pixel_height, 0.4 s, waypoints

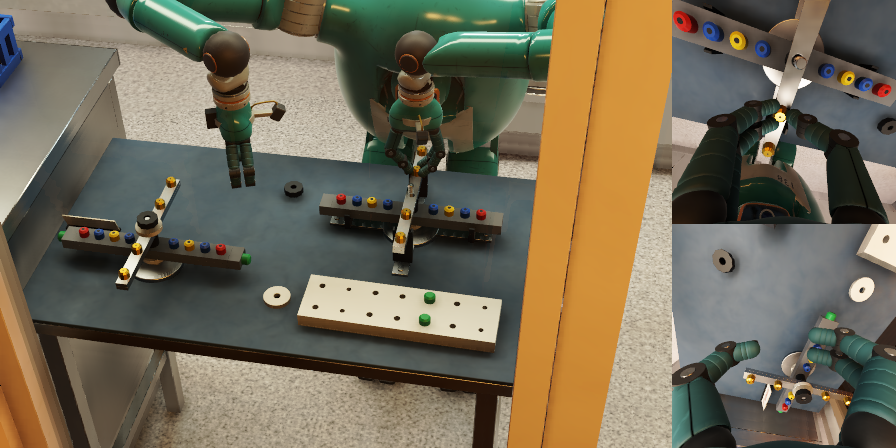R -202 1152 1437, 0 100 0, 15 0 -99, 47, tips 0 -33 129, 12 32 131, -12 31 131. L 95 1204 1504, 0 100 0, -100 0 -4, 7, tips 0 11 145, 12 -13 146, -12 -13 146. Base. Camera 1303, -2 66 75, 100 4 0

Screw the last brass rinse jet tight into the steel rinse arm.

R240171152500500500501t500501500i500500500m500500500 L414165099499603500493t500485494i500512496m500511496 B500500500
